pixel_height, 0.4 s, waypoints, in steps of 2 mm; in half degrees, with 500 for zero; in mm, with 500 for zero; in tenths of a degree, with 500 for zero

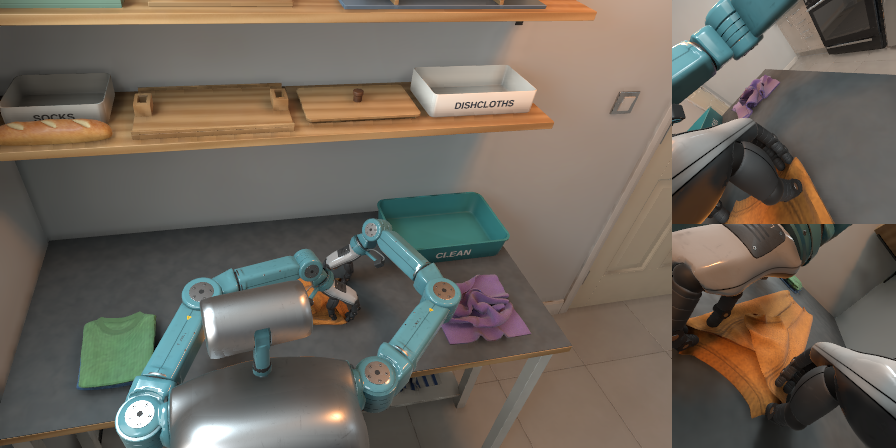R 78 1133 1076, -1 100 0, -100 -1 -8, 25, tips 15 26 124, 21 66 126, 4 67 125. L 92 1133 937, 0 100 0, -100 0 -9, 23, tips 15 -27 125, 21 -65 125, 4 -65 125. Base. Camera 1950, 4 64 77, 100 -7 0

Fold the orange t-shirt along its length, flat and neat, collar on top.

R334281407500500499487t500506500i500491499m500494500 L339316407500501500485t500492500i500508500m500508500 B500500500
